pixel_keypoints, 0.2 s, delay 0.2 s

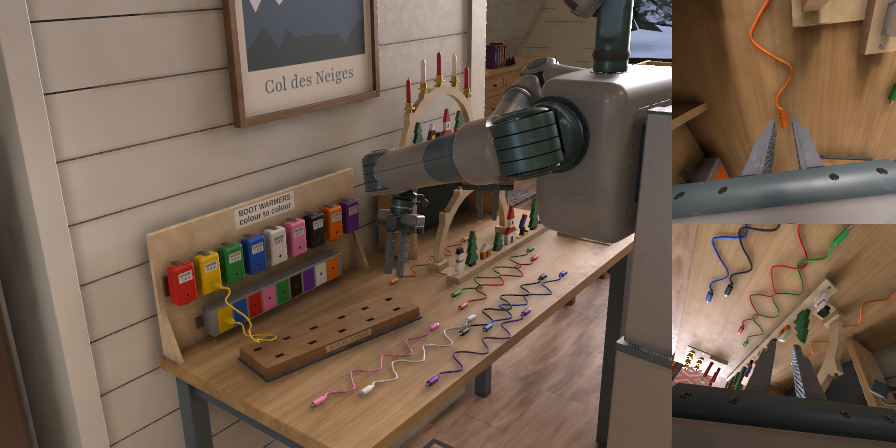R 411 -26 1852, 15 65 74, -97 -2 22, 26. L 162 131 1900, -11 99 12, 77 17 -61, 26. Base. Camera 784, -5 -94 -32

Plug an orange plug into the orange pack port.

R650438500 L562516504563582504550577504 B500500500
